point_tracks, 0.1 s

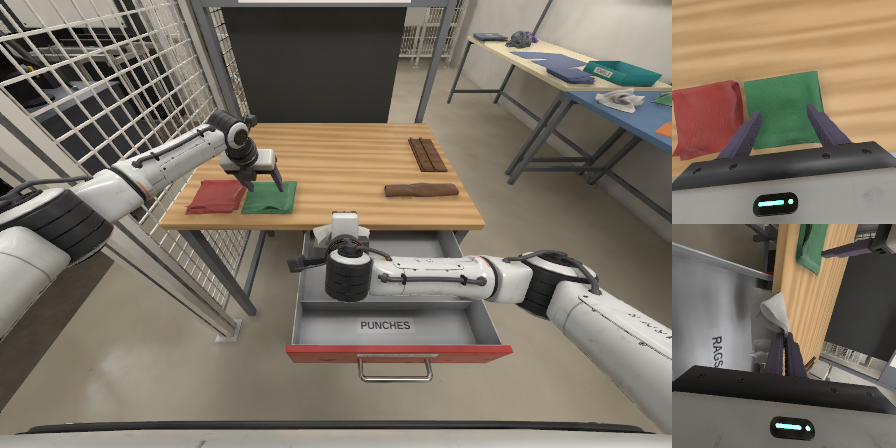R 15 9 564, -1 -24 97, 0 -97 -24, 5. L -222 -117 709, 0 30 95, 100 0 0, 84. Base. Head 0 49. Camera 1372, 0 -66 -75
0: (342.9, 241.8, 0.448)
1: (340.9, 231.3, 0.567)
2: (341.0, 221.8, 0.561)
10: (251.5, 165.6, 0.595)
11: (281.4, 186.1, 0.709)
12: (248.7, 186.3, 0.709)
base: (0.000, 0.000, 0.000)
head: (-0.001, 0.850)

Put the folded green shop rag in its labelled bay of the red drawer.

0: (347.1, 241.5, 0.448)
1: (344.3, 231.5, 0.568)
2: (344.4, 221.6, 0.562)
10: (251.7, 166.0, 0.596)
11: (281.5, 186.4, 0.711)
12: (248.9, 186.5, 0.711)
head: (-0.001, 0.849)
